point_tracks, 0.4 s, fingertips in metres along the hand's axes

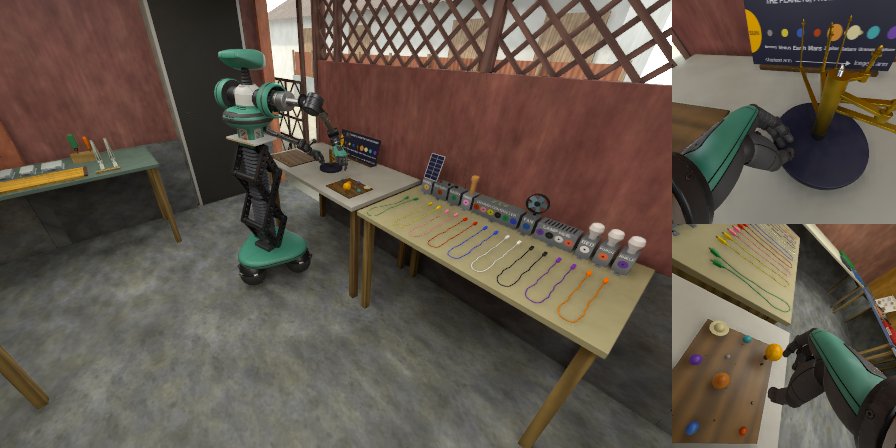R 43 -364 1913, 1 85 52, 43 47 -77, 36, tips 15 11 125, 15 82 125, 6 43 74, -10 40 66, -21 39 60. L -107 -474 2316, 49 83 27, -37 47 -80, 6, tips 15 -37 124, 24 -57 125, 6 -57 125, -10 -40 66, -21 -39 60. Base. Camera 1659, -1 -85 -53
0: (341.7, 147.5, 1.851)
1: (339.7, 164.6, 1.935)
2: (343.7, 167.4, 1.891)
3 thumb: (0.015, 0.011, 0.125)
4 index: (0.015, 0.082, 0.125)
5 middle: (0.006, 0.043, 0.074)
6 ring: (-0.010, 0.040, 0.066)
7 little: (-0.021, 0.039, 0.060)
10: (313.3, 147.8, 2.284)
11: (320.4, 162.2, 2.306)
12: (321.8, 161.2, 2.326)
13 thumb: (0.015, -0.037, 0.124)
14 index: (0.024, -0.057, 0.125)
15 middle: (0.006, -0.057, 0.125)
16 ring: (-0.010, -0.040, 0.066)
17 little: (-0.021, -0.039, 0.060)
base: (0.000, 0.000, 0.000)

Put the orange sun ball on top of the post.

0: (342.5, 155.4, 1.821)
1: (341.8, 172.2, 1.907)
2: (343.2, 175.6, 1.859)
5 middle: (0.006, 0.043, 0.075)
6 ring: (-0.010, 0.041, 0.065)
7 little: (-0.021, 0.039, 0.059)
10: (313.3, 147.8, 2.284)
11: (320.5, 162.2, 2.305)
12: (321.8, 161.2, 2.326)
15 middle: (0.006, -0.057, 0.126)
17 little: (-0.022, -0.039, 0.060)
